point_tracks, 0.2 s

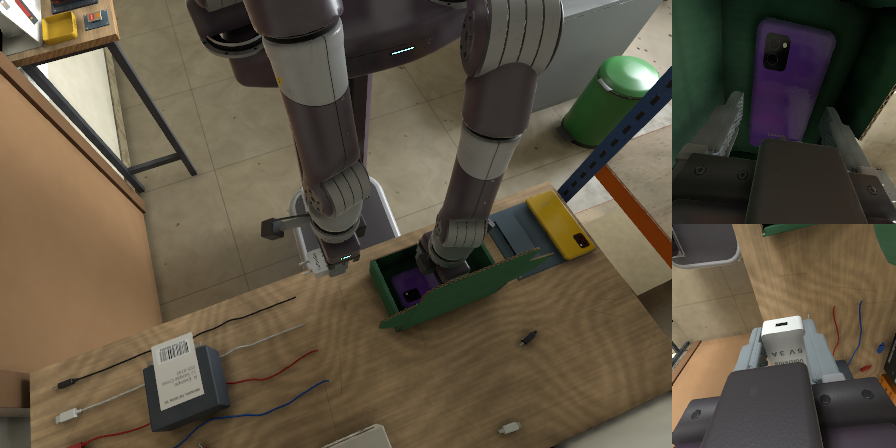R -7 56 659, -3 46 89, 35 84 -42, 41. L 200 104 799, 3 45 89, -36 -83 43, 84. Base. Camera 1629, -3 -44 -90
0: (333.0, 223.2, 0.552)
1: (324.7, 240.4, 0.671)
2: (337.2, 271.7, 0.646)
10: (445.1, 250.9, 0.692)
11: (420.8, 251.7, 0.821)
12: (444.6, 296.5, 0.776)
base: (0.000, 0.000, 0.000)

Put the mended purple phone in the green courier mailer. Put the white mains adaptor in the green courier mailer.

0: (333.3, 223.5, 0.552)
1: (325.9, 243.0, 0.669)
2: (336.3, 269.4, 0.648)
10: (446.7, 248.8, 0.682)
11: (421.9, 249.9, 0.812)
12: (446.0, 295.1, 0.767)
